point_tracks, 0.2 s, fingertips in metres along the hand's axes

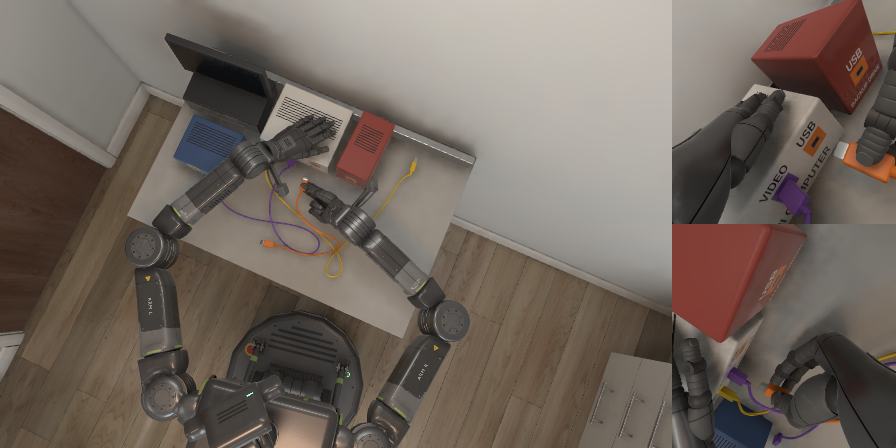R -76 -96 1319, -80 -53 28, 24 14 96, 3, tips 15 38 123, 24 55 125, 6 56 125, -10 42 56, -22 42 51. L -89 -191 1364, 12 5 99, -80 60 6, 32, tips 55 -104 75, 27 -145 95, 4 -157 98, -18 -146 96, -40 -123 85. Base. Camera 1363, 0 -15 -99
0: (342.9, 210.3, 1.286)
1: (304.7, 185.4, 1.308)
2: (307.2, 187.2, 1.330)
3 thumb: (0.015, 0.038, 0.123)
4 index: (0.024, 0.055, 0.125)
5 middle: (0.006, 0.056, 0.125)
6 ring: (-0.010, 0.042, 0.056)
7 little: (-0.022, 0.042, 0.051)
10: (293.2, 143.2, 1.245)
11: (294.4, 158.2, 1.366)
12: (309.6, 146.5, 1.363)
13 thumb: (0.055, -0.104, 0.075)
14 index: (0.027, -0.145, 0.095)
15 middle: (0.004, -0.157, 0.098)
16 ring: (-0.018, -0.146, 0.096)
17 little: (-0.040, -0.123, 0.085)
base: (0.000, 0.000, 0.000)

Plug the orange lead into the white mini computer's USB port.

0: (344.7, 207.8, 1.301)
1: (308.7, 180.1, 1.320)
2: (310.0, 182.3, 1.339)
3 thumb: (0.024, 0.087, 0.087)
4 index: (0.017, 0.026, 0.108)
5 middle: (0.004, 0.029, 0.107)
7 little: (-0.021, 0.041, 0.052)
10: (295.9, 143.8, 1.264)
11: (295.6, 159.6, 1.382)
12: (306.5, 151.7, 1.384)
13 thumb: (0.055, -0.103, 0.075)
14 index: (0.027, -0.136, 0.104)
15 middle: (0.003, -0.142, 0.113)
16 ring: (-0.017, -0.138, 0.104)
